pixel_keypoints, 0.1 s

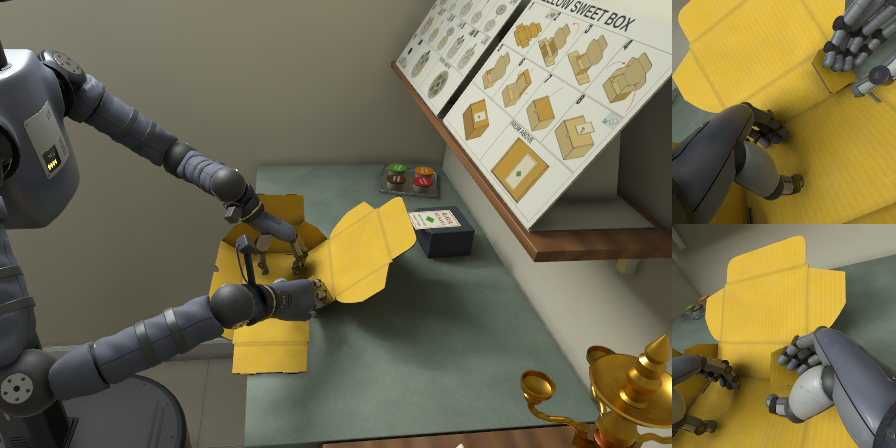R -79 128 1033, -7 5 100, 100 0 7, 40, tips 15 19 124, 21 74 125, 4 74 125, -12 75 122, -27 77 109. L -125 101 1149, -1 91 41, -100 2 -7, 51, tips 15 -14 125, 21 -80 125, 5 -79 125, -13 -81 121, -28 -83 110. Base. Camera 717, 4 -85 -53

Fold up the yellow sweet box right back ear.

R463600511448593510477592510t500500500i500500500m500500500r500500500l500500500 L443500506426573505461573506t500500500i500500500m501492503r500500500 B500500500
